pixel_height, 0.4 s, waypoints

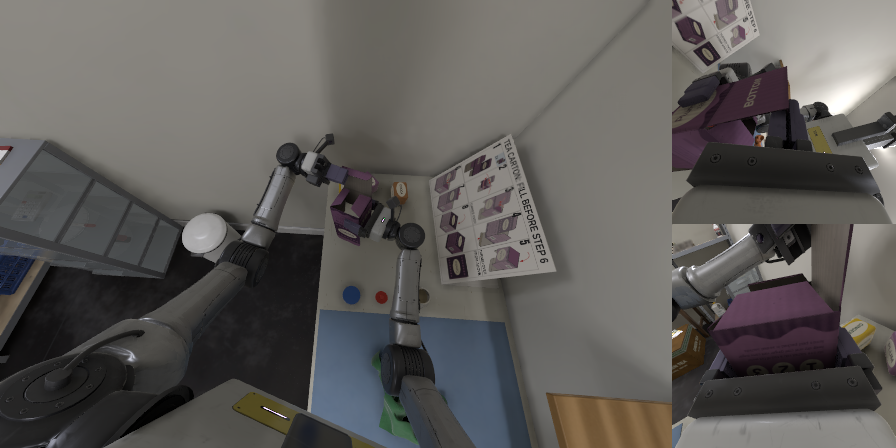R 59 610 306, -87 6 50, 50 7 86, 85. L 17 504 363, 86 -18 -48, -32 -92 -23, 3. Head 20 66. Camera 780, 0 92 40, 100 0 0

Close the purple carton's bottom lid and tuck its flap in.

R354211171500500500498 L342176273507499497518
